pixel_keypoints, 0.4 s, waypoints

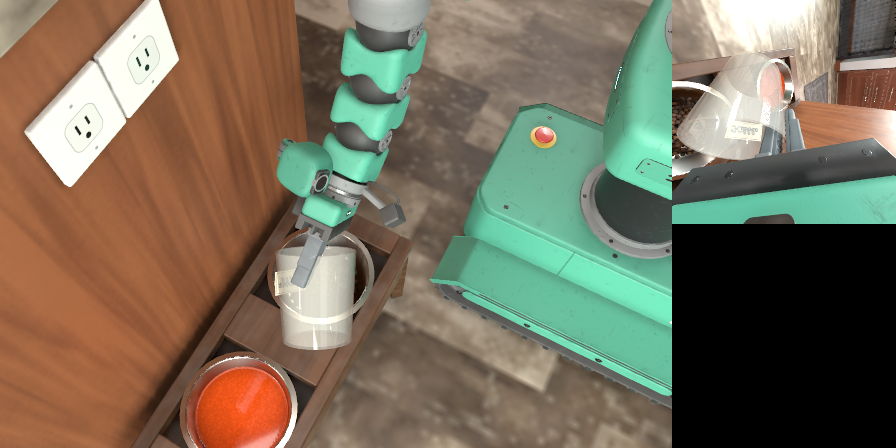R -45 71 865, -38 90 24, -26 15 -96, 6. Camera 1219, -1 -45 -89

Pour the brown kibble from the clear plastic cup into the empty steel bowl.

R509416497490533512488542518
